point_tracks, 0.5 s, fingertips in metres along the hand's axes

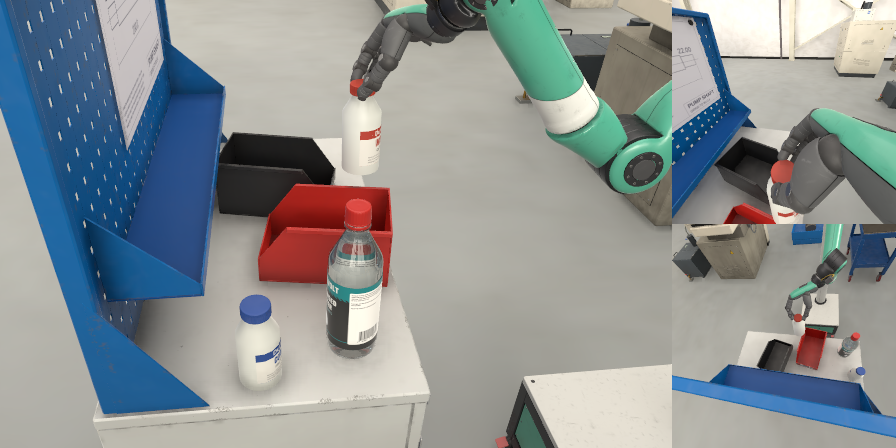R 47 -231 915, -55 70 46, -4 -57 82, 34, tips 21 29 153, 30 84 154, 5 83 154. Camera 631, 2 -82 -57
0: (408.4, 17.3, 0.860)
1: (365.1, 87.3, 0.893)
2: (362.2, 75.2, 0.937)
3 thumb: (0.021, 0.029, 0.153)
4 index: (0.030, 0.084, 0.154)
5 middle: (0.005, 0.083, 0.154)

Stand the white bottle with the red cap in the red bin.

0: (409.8, 30.4, 0.795)
1: (363.9, 104.7, 0.830)
2: (359.8, 94.6, 0.861)
3 thumb: (0.023, 0.052, 0.147)
4 index: (0.030, 0.070, 0.150)
5 middle: (0.006, 0.076, 0.151)
